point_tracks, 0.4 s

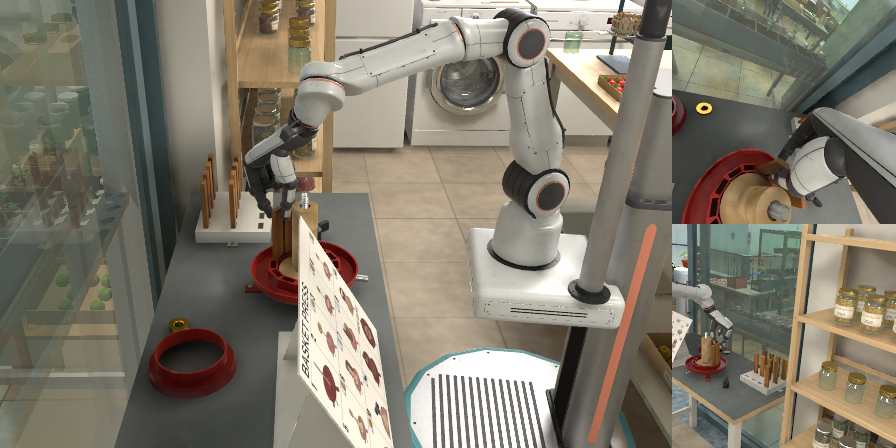R -122 -29 1458, 11 90 42, -86 -12 49, 4, tips 22 49 177, 22 85 178, 10 63 90, -14 60 80, -31 59 73. Base. Camera 870, 2 -87 -49
0: (267.4, 154.8, 1.408)
1: (281.1, 209.9, 1.452)
2: (271.5, 208.6, 1.464)
3: (0.022, 0.049, 0.177)
4: (0.022, 0.085, 0.178)
5: (0.010, 0.063, 0.090)
6: (-0.014, 0.060, 0.080)
7: (-0.031, 0.059, 0.073)
base: (0.000, 0.000, 0.000)

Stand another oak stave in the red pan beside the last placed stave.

0: (267.1, 152.0, 1.405)
1: (281.6, 207.4, 1.448)
2: (270.6, 205.9, 1.462)
3: (0.021, 0.045, 0.177)
4: (0.022, 0.087, 0.178)
5: (0.009, 0.062, 0.100)
6: (-0.014, 0.057, 0.090)
7: (-0.030, 0.057, 0.081)
